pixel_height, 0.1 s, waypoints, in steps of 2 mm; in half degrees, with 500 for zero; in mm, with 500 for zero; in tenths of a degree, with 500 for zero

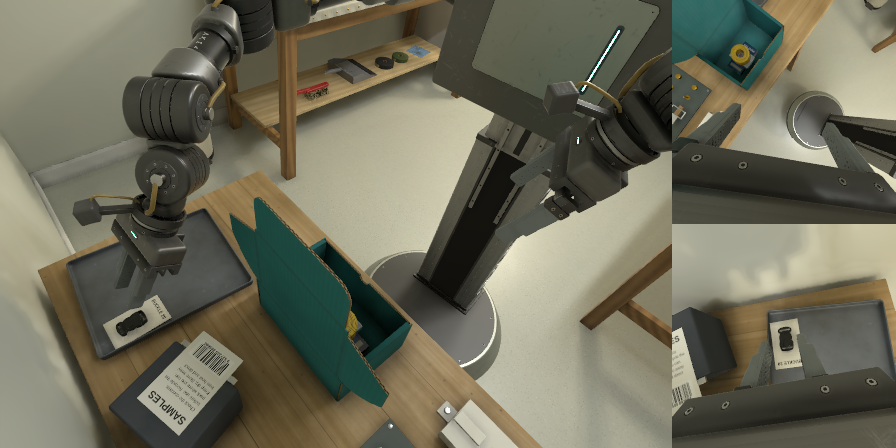R -266 532 308, -40 83 -38, -69 0 73, 35. L 265 347 356, -38 91 17, 44 2 90, 110. Base. Camera 1468, 6 75 65, 100 -8 0

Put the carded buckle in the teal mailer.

R125294467500504501500 L515201561
